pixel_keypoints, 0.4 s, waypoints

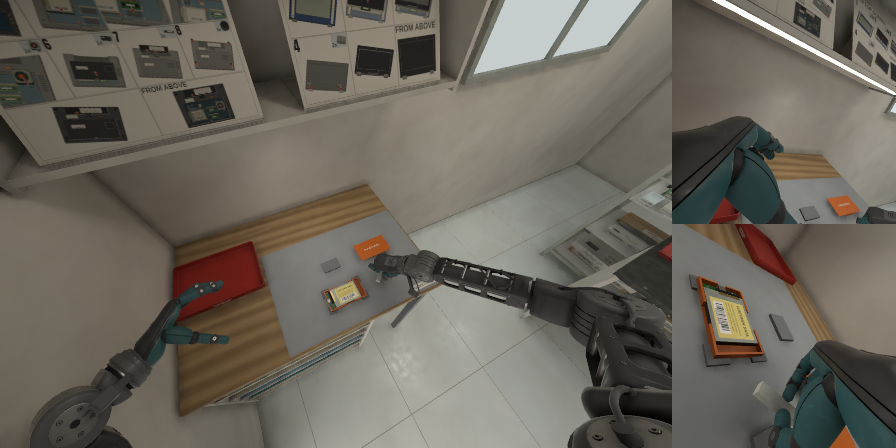R 170 184 854, 3 44 90, -90 -38 22, 4, tips 18 33 106, 19 59 108, 7 45 64, -10 42 57. L -248 186 477, 76 4 65, 35 82 -46, 96, tips 15 12 123, 21 -106 124, 4 -106 125, -13 -107 122. Base. Camera 833, 0 -60 -80

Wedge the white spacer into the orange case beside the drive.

R540566482534579487530580480t501503498i501496498m500500500r500499501 L310649500 B500500500
